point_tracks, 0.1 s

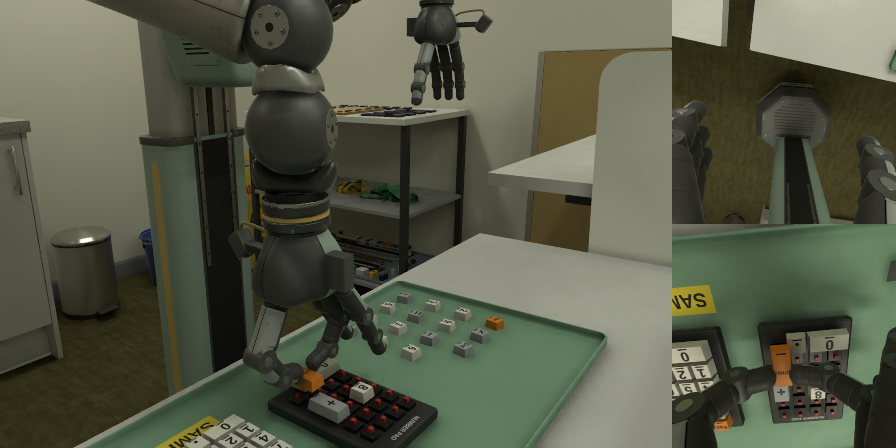R -29 144 535, 3 96 28, 64 -24 73, 10, tips 0 -15 129, 23 91 139, 0 12 130, -23 88 141. L 177 -236 1015, 2 96 27, -53 24 -81, 126, tips 0 76 145, 23 -74 147, 0 -74 147, -23 -74 147. Base. Camera 327, -2 -96 -27
0: (297.8, 255.1, 0.502)
1: (293.7, 380.7, 0.525)
2: (314.8, 367.2, 0.546)
3: (0.000, -0.015, 0.129)
4: (0.023, 0.091, 0.139)
5: (0.000, 0.012, 0.130)
6: (-0.023, 0.088, 0.141)
10: (435.1, 22.4, 0.982)
11: (416.5, 94.9, 0.955)
12: (447.7, 90.7, 1.074)
13: (0.000, 0.076, 0.145)
14: (0.023, -0.074, 0.147)
15: (0.000, -0.074, 0.147)
16: (-0.023, -0.074, 0.147)
base: (0.000, 0.000, 0.000)

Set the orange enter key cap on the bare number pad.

0: (288.9, 257.8, 0.501)
1: (288.4, 381.3, 0.527)
2: (302.8, 372.1, 0.541)
3: (0.000, -0.013, 0.127)
4: (0.023, 0.092, 0.138)
5: (0.000, 0.007, 0.128)
6: (-0.023, 0.087, 0.141)
10: (435.4, 22.5, 0.982)
11: (416.8, 95.0, 0.955)
12: (448.0, 90.8, 1.074)
